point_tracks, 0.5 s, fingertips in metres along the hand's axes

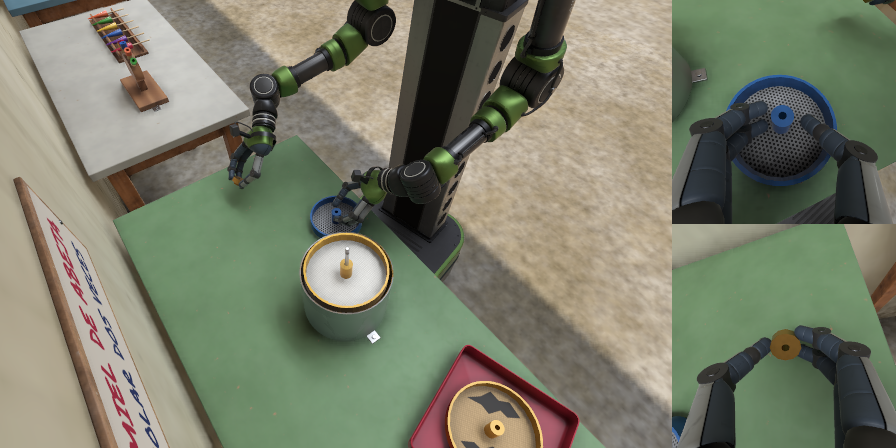R -254 -118 1043, -50 84 24, -59 -52 62, 24, tips 0 -21 146, 12 20 147, -12 20 146. L 9 -34 1017, -73 51 44, -20 -79 58, 36, tips 0 27 145, 12 -26 147, -12 -25 147. Base. Camera 840, 0 -59 -81
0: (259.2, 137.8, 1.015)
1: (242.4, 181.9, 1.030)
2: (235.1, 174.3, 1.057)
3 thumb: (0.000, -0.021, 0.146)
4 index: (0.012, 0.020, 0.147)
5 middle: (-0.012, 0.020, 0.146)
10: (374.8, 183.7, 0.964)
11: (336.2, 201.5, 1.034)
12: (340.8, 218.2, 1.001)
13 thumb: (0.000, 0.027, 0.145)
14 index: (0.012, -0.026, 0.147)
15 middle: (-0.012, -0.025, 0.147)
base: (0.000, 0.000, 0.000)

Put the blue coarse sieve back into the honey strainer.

0: (259.2, 137.8, 1.015)
1: (241.0, 180.6, 1.034)
2: (236.3, 175.6, 1.052)
3 thumb: (0.000, -0.012, 0.143)
4 index: (0.012, 0.010, 0.144)
5 middle: (-0.012, 0.015, 0.145)
10: (372.7, 186.7, 0.976)
11: (335.4, 207.5, 1.038)
12: (338.8, 218.6, 1.017)
13 thumb: (0.000, 0.018, 0.145)
14 index: (0.012, -0.017, 0.147)
15 middle: (-0.012, -0.014, 0.147)
